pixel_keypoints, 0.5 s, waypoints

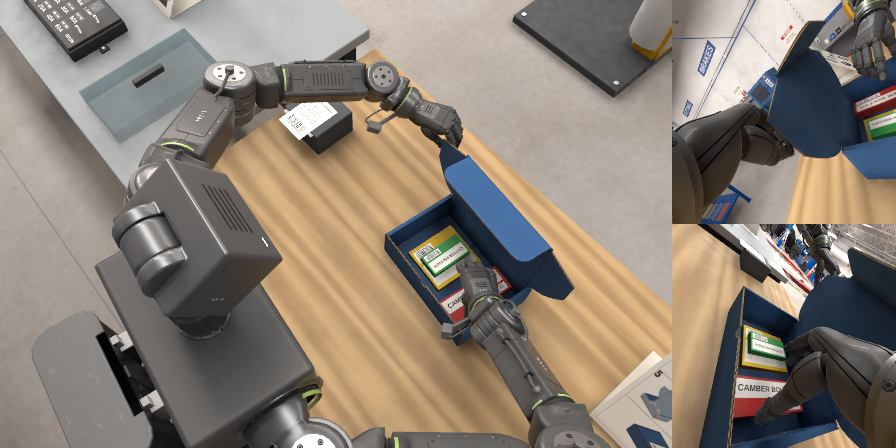R 251 129 1196, 3 28 96, -7 -96 28, 74, tips 13 -9 104, 17 87 105, 4 68 105, -10 67 102, -23 68 92. L 231 -154 1254, 46 57 68, -77 -14 63, 0, tips 13 -38 104, 18 -46 105, 3 -42 105, -10 -42 103, -23 -44 91. Base. Camera 2034, -4 -44 -90

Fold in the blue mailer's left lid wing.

R633598548625645544620580542t500500500i500500500m500490500r500490500l500490500 L590325500606386502616387499t500497499i500503499m500501500l500500500 B500500500
